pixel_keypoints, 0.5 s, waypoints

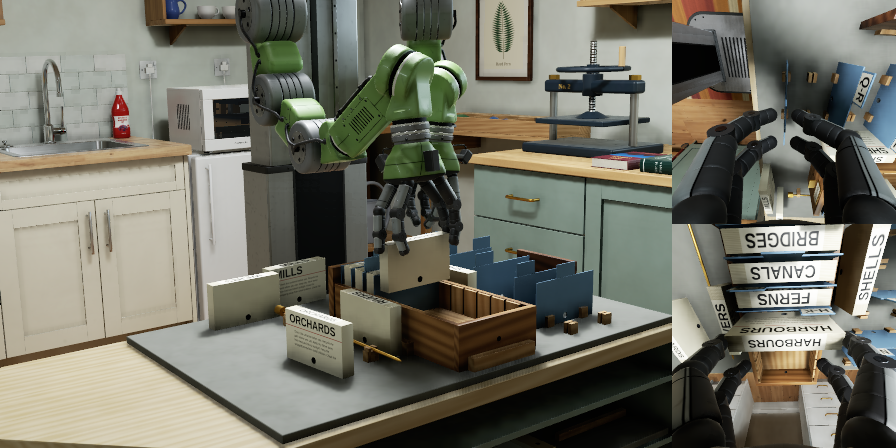R 132 23 1365, 11 99 7, 82 -13 55, 121, tips 18 -68 147, 18 69 146, -18 48 150, -18 -49 150. L 178 -8 1679, -7 99 13, 58 15 -80, 15, tips 18 15 146, 18 -16 146, -18 -16 146, -18 16 147. Base. Camera 446, -3 -98 -19

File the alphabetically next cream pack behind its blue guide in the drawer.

R575406502551530505613514499t500513503i500480503m500500500r500500500 L598398500599494499585490501t500500500i500500500m500500500r500499500 B500500500
